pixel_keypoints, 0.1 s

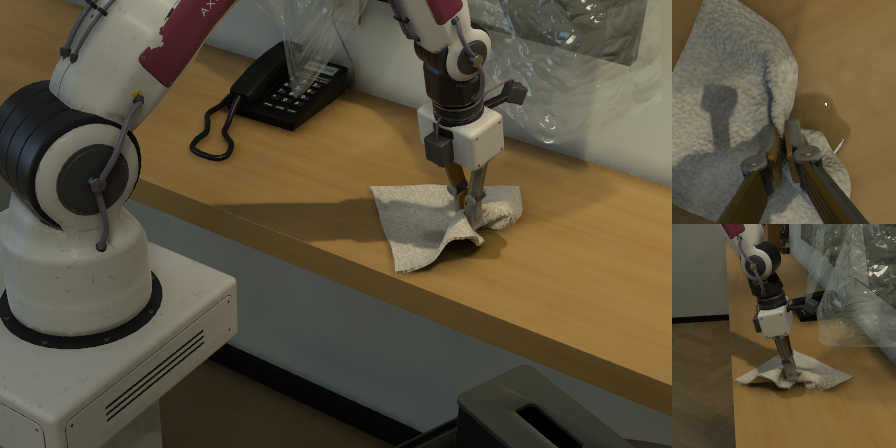R 181 -10 1523, 15 74 66, 66 42 -62, 4. Camera 1587, 3 -84 -54

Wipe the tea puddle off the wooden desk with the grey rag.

R624391502626489501637498502
